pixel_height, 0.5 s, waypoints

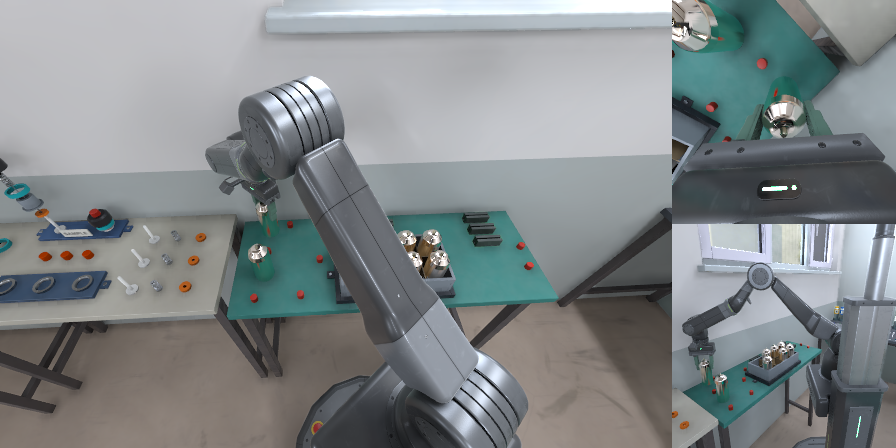R -206 621 592, 0 100 0, -75 0 66, 55. Base. Camera 745, 0 75 66, 100 0 0

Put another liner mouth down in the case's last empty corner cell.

R320214178500500500496 B500500500
